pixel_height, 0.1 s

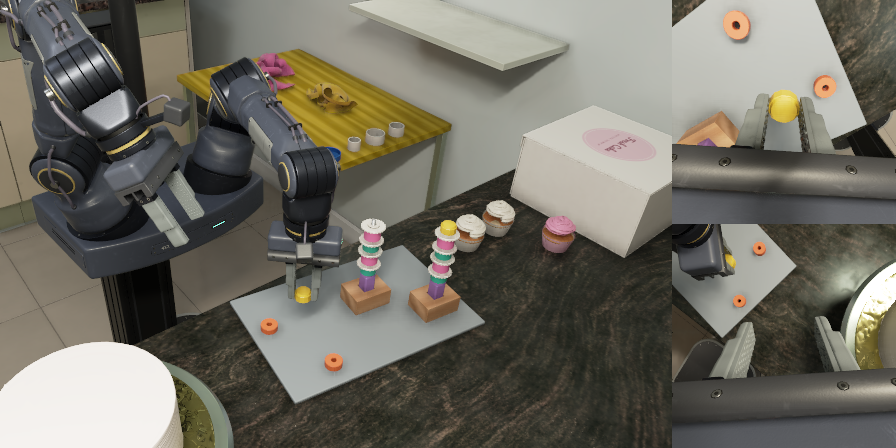R -174 485 683, 48 88 -6, -14 0 -99, 54. L -14 671 770, 0 100 0, -100 0 8, 26. Camera 786, 3 57 82, 100 -6 0

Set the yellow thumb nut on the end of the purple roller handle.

R185222301 L320261158500500500474
